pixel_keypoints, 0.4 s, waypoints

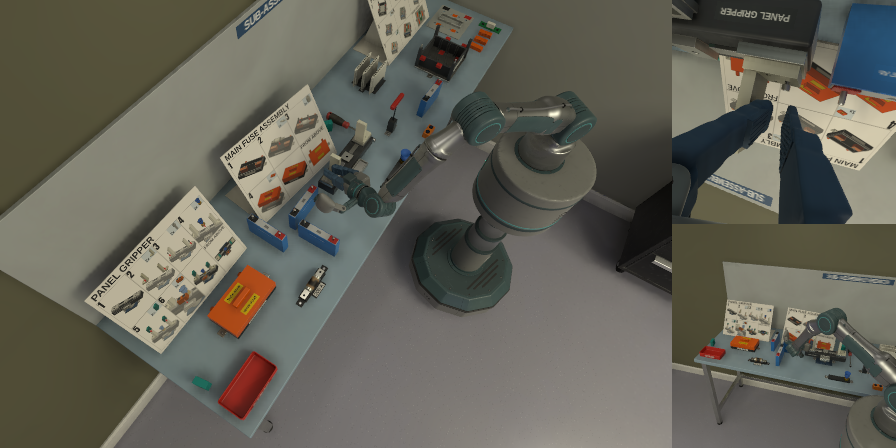R -26 -176 1443, -65 -48 59, -75 55 -38, 15. Base. Camera 1334, 6 -47 -88

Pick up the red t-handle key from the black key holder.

R544405458518398470509408454 B500500500
